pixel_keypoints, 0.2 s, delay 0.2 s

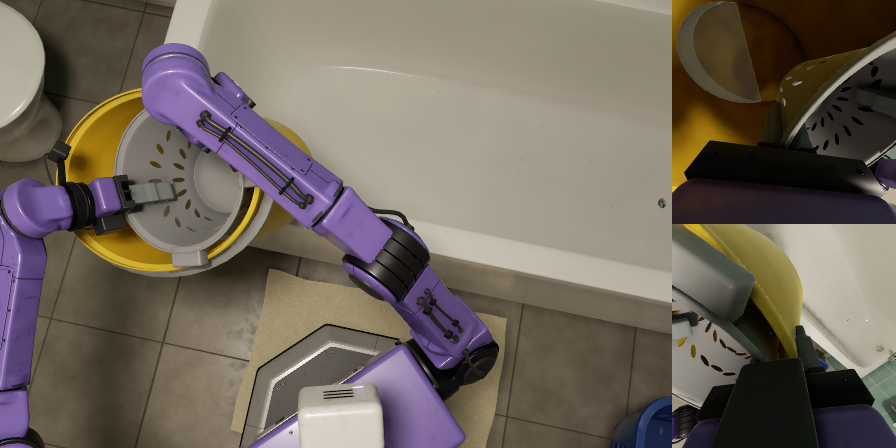R -143 -137 942, 20 12 97, 71 -70 -6, 33. L -274 -48 992, 68 -16 71, 67 -26 -70, 11. Camera 1715, 1 -21 -98

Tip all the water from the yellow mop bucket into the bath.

R403286497439322493449308491 L298416546374399527370403522
